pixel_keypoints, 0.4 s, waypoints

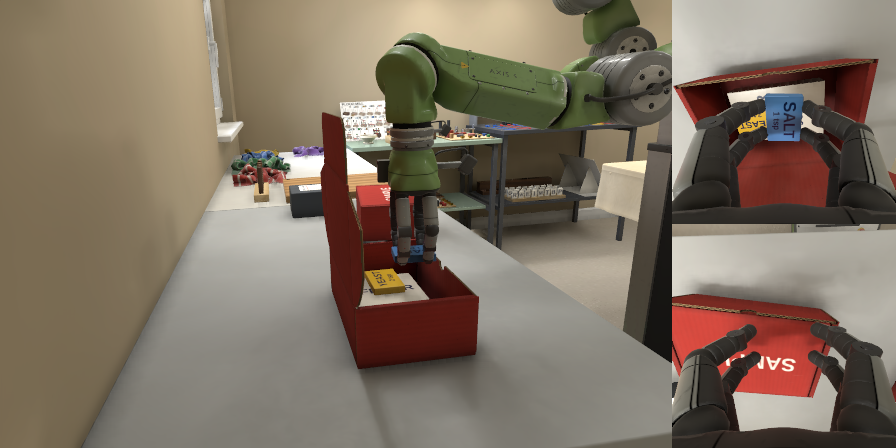R 190 -101 1129, 5 96 28, 15 27 -95, 59, tips 18 -38 147, 18 37 146, -18 37 146, -18 -37 147. L 114 37 683, 5 96 28, -1 28 -96, 37, tips 18 26 146, 18 -27 146, -18 -26 146, -18 27 146. Base. Camera 346, -4 -96 -28

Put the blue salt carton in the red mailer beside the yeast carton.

R576363500571433503582442497t500500500i500500500m500500500r500500500 L561424442567558453558543435t500492498i500513497m500512497r500487497 B500500500
